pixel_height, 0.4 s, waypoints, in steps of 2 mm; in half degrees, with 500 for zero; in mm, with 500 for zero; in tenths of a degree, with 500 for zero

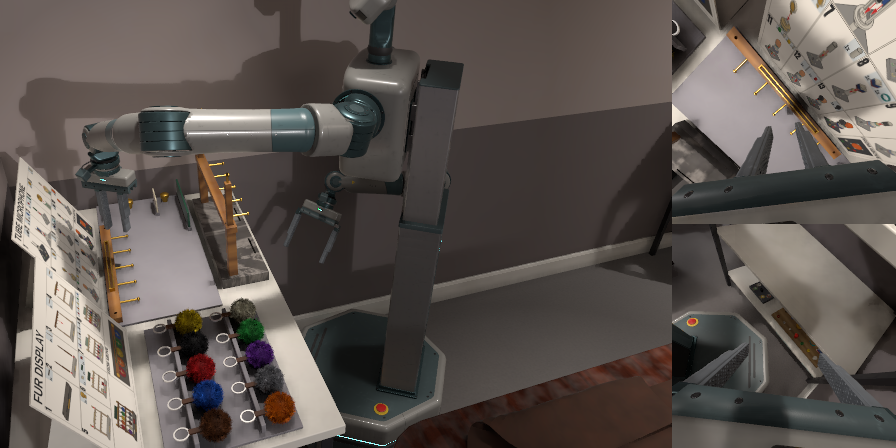R -51 1187 1649, -36 80 -47, -89 -14 44, 128. L -547 906 1347, 0 100 0, -98 1 19, 42. Base. Camera 1828, 3 54 84, 100 -5 0

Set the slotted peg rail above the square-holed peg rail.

R303250321500500500500 L106250422500435501500 B500500500
